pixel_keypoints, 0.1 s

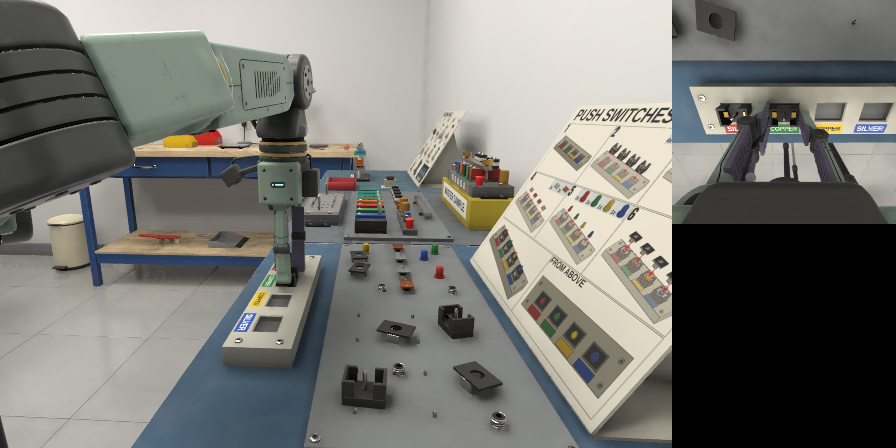R -70 57 610, 0 97 25, -7 24 -97, 37. Base. Camera 246, 0 -97 -25

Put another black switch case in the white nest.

R448433500455547511445572488 B500500500
